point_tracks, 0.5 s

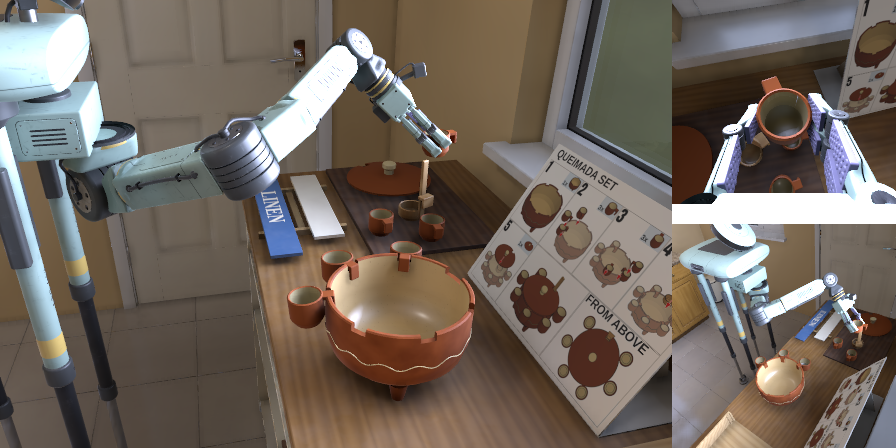R 202 -173 1182, 72 62 31, -1 47 -88, 52. Base. Camera 629, 1 -88 -47
0: (393.4, 97.2, 1.145)
1: (431.8, 131.8, 1.214)
2: (436.7, 143.8, 1.150)
base: (0.000, 0.000, 0.000)

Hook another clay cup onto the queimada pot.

0: (376.8, 117.6, 1.032)
1: (417.3, 153.6, 1.107)
2: (425.5, 166.1, 1.051)
